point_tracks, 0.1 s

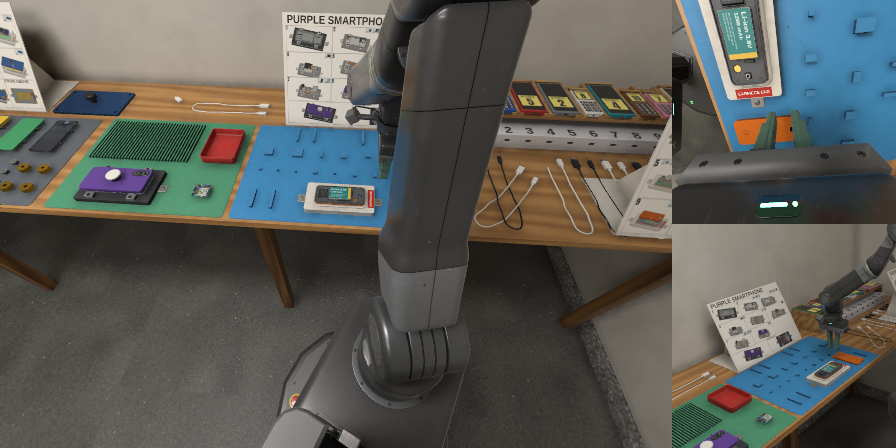R 118 -134 744, -1 58 82, 7 -81 58, 20. Base. Camera 598, 0 -58 -81
0: (390.5, 128.6, 0.646)
1: (382.7, 174.7, 0.733)
2: (382.5, 163.4, 0.756)
base: (0.000, 0.000, 0.000)

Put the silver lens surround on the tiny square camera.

0: (410.4, 126.2, 0.663)
1: (400.8, 171.4, 0.750)
2: (400.0, 160.4, 0.773)
